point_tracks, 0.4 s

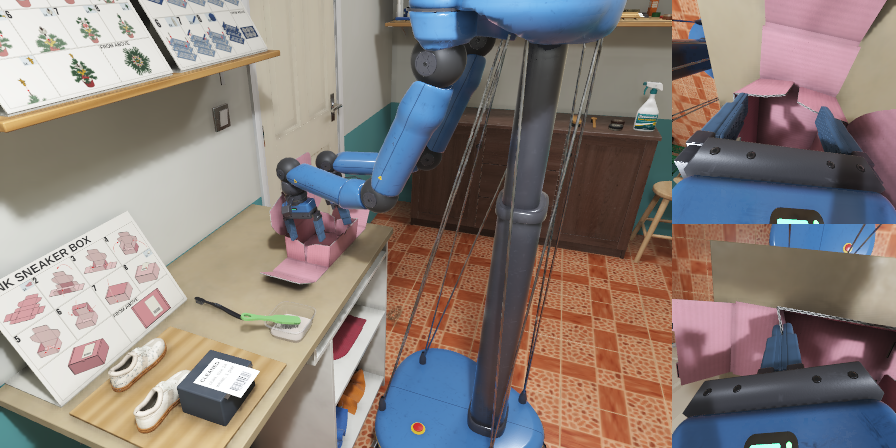R 39 -13 1626, 31 85 43, -12 49 -87, 2. L -90 38 1473, 22 88 41, -87 -1 49, 94. Base. Camera 807, -3 -89 -46
0: (335.6, 188.8, 1.573)
1: (346.4, 217.7, 1.635)
2: (345.8, 220.7, 1.616)
10: (296.9, 200.7, 1.424)
11: (291.6, 234.6, 1.501)
12: (321.9, 235.6, 1.445)
base: (0.000, 0.000, 0.000)

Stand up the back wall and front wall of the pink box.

0: (335.9, 190.0, 1.575)
1: (346.4, 218.9, 1.636)
2: (345.8, 221.7, 1.619)
10: (299.7, 202.2, 1.425)
11: (292.2, 235.5, 1.503)
12: (322.7, 238.4, 1.448)
